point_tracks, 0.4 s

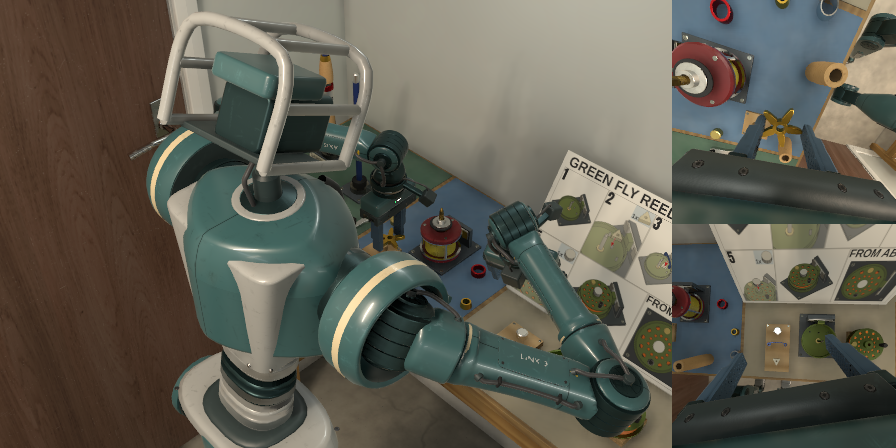R 330 102 1601, 29 48 83, 82 32 -47, 110. L 103 26 1849, 4 76 65, -70 48 -53, 49. Base. Camera 1336, -4 -76 -65
0: (519.3, 251.0, 1.501)
1: (493.9, 269.9, 1.631)
2: (563.7, 296.4, 1.570)
10: (387.4, 188.2, 1.772)
11: (375.4, 244.7, 1.831)
12: (399.2, 227.6, 1.867)
base: (0.000, 0.000, 0.000)

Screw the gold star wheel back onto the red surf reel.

0: (519.6, 251.0, 1.501)
1: (494.1, 269.9, 1.631)
2: (563.9, 296.4, 1.570)
10: (431.6, 151.2, 1.770)
11: (427.6, 210.0, 1.826)
12: (431.8, 191.3, 1.870)
